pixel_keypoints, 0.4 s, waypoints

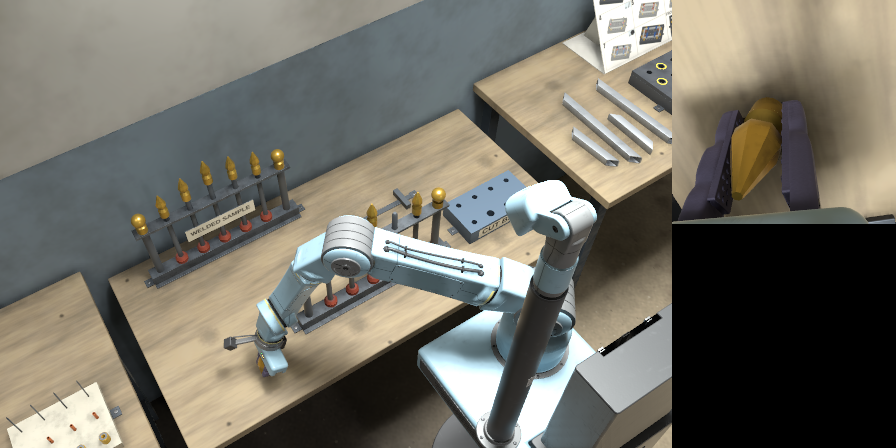R -183 338 1699, -26 71 66, -45 -69 57, 26. Base. Camera 1562, -6 -61 -79

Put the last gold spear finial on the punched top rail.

R435645479428695485424685476 B500500500
